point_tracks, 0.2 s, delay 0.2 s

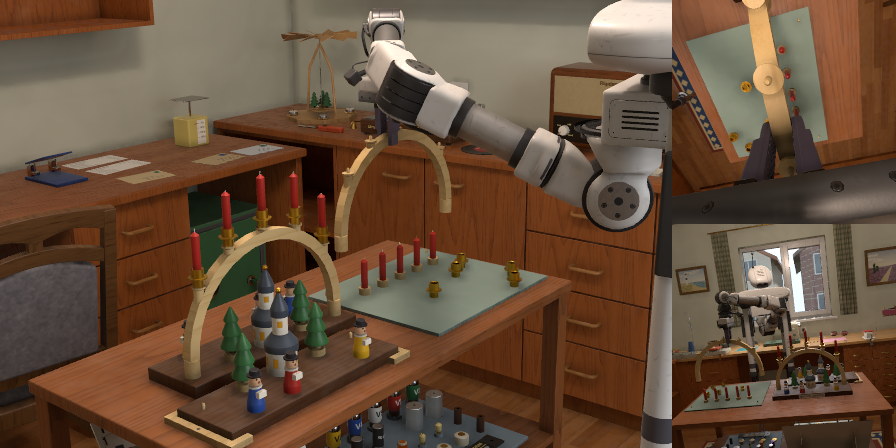R 104 -172 1944, 3 96 29, -75 -17 64, 18. Base. Camera 706, -3 -96 -28
0: (385.8, 77.7, 1.909)
1: (393.9, 138.5, 1.931)
2: (379.3, 136.4, 1.956)
base: (0.000, 0.000, 0.000)

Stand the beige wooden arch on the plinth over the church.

0: (406.0, 64.0, 1.810)
1: (411.1, 127.7, 1.838)
2: (402.6, 126.6, 1.851)
